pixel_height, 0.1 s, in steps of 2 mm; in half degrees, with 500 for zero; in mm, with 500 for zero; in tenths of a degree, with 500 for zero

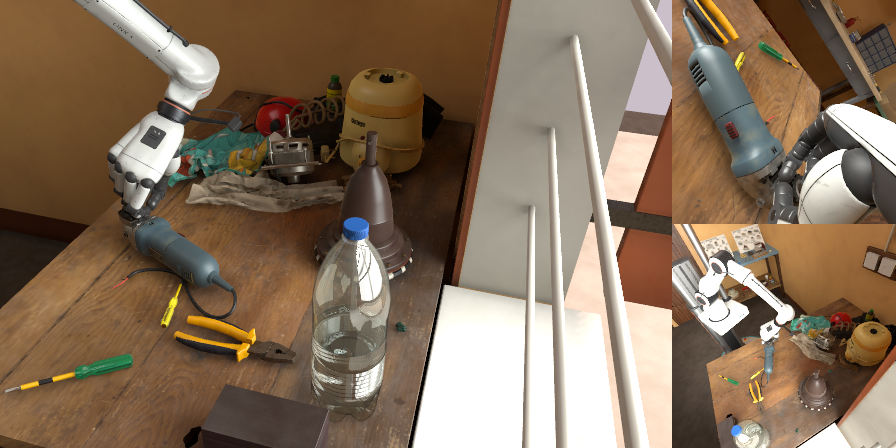R -356 687 1032, -28 96 9, -34 -1 -94, 0, tips 24 55 155, 26 77 157, 9 61 95, -13 58 84, -31 58 76. Base. Camera 1511, 2 56 83, 100 -3 0

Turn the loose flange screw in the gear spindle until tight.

R145210413500462499500t500498500i499503500m500500500r500500502l501499501 B500500500
